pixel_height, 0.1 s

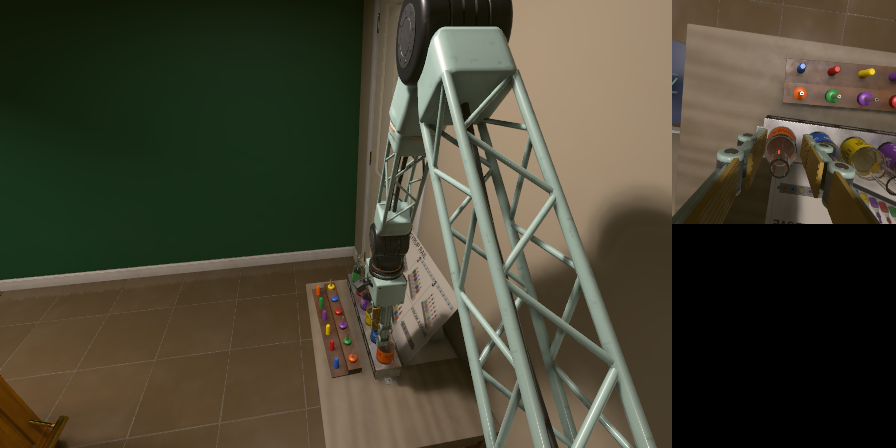R 133 789 661, 0 100 -1, -16 1 99, 50. Base. Camera 967, 0 52 85, 100 0 0

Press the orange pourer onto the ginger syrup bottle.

R365334160500500500500 B500500500
